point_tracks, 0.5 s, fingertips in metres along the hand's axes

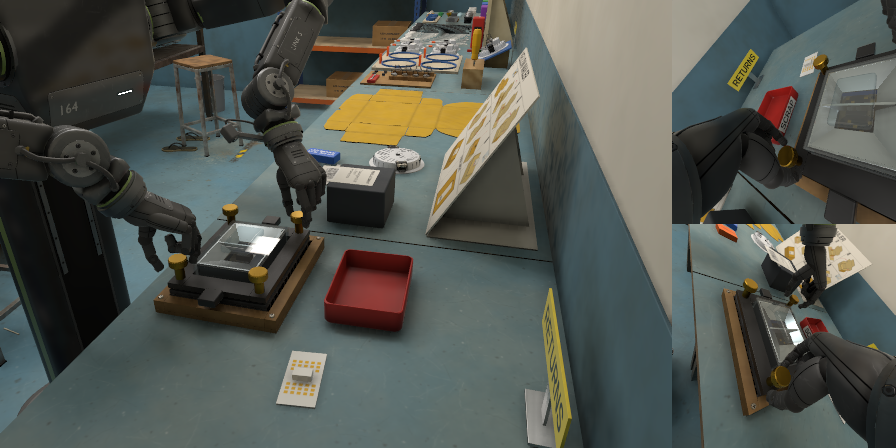R -227 51 749, -1 88 47, 90 -19 39, 21, tips 12 17 104, 13 64 105, 6 37 59, -9 34 52, -18 33 47. L -63 -13 865, 1 87 48, -59 -39 71, 21, tips 12 -16 104, 12 -63 105, 6 -37 59, -8 -34 52, -18 -33 47. Base. Camera 473, -1 -88 -47
0: (162.3, 181.2, 0.693)
1: (159.4, 262.5, 0.741)
2: (188.8, 256.3, 0.757)
3 thumb: (0.012, 0.017, 0.104)
4 index: (0.013, 0.064, 0.105)
5 middle: (0.006, 0.037, 0.059)
6 ring: (-0.009, 0.034, 0.052)
7 little: (-0.018, 0.033, 0.047)
10: (293.4, 145.7, 0.807)
11: (290.0, 210.5, 0.880)
12: (303.6, 220.0, 0.851)
13 thumb: (0.012, -0.016, 0.104)
14 index: (0.012, -0.063, 0.105)
15 middle: (0.006, -0.037, 0.059)
16 ring: (-0.008, -0.034, 0.052)
17 little: (-0.018, -0.033, 0.047)
base: (0.000, 0.000, 0.000)

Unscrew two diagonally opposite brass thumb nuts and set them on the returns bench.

0: (161.8, 181.0, 0.690)
1: (162.3, 257.3, 0.751)
2: (188.9, 260.7, 0.743)
4 index: (0.013, 0.062, 0.105)
5 middle: (0.006, 0.037, 0.063)
6 ring: (-0.009, 0.034, 0.056)
7 little: (-0.018, 0.034, 0.049)
10: (294.8, 145.2, 0.809)
11: (299.0, 209.4, 0.883)
12: (296.8, 220.8, 0.848)
15 middle: (0.006, -0.036, 0.062)
16 ring: (-0.008, -0.034, 0.054)
17 little: (-0.018, -0.033, 0.048)
